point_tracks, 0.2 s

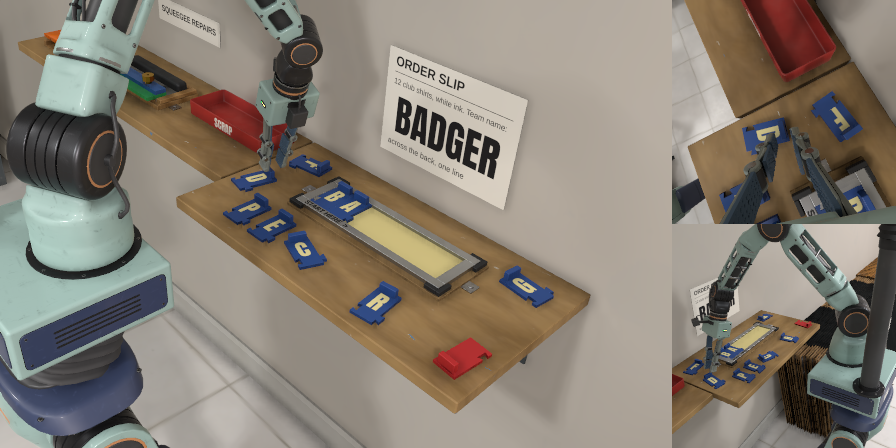R -121 -128 1420, -22 63 75, 85 -25 46, 24. Base. Camera 752, 6 -83 -56
0: (283.3, 111.6, 1.330)
1: (262.9, 159.6, 1.410)
2: (282.9, 154.8, 1.430)
base: (0.000, 0.000, 0.000)

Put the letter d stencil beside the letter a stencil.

0: (282.1, 113.9, 1.337)
1: (261.9, 161.4, 1.417)
2: (281.8, 156.6, 1.437)
